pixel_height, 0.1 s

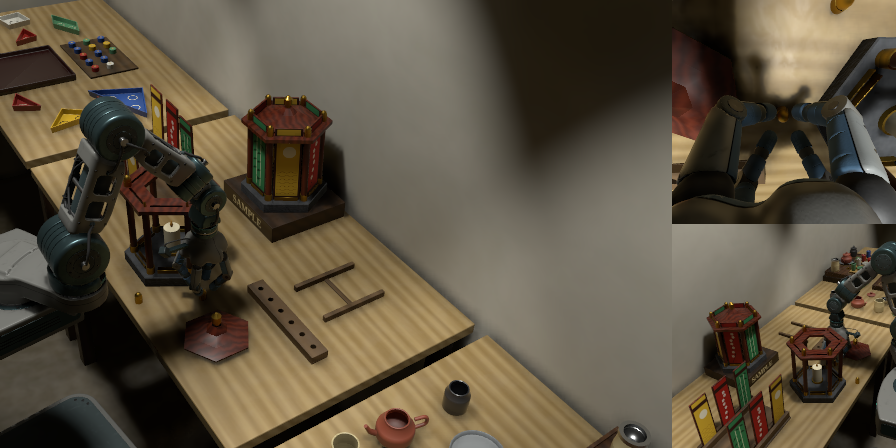R -222 1217 1356, -6 100 4, 16 -3 99, 33, tips 0 -26 157, 26 0 157, 0 26 157, -26 0 157. Base. Camera 1269, 5 60 80, 100 -8 0

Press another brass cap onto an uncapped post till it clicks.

R201282048500500500499i500500500m500500500r500500500 B500500500
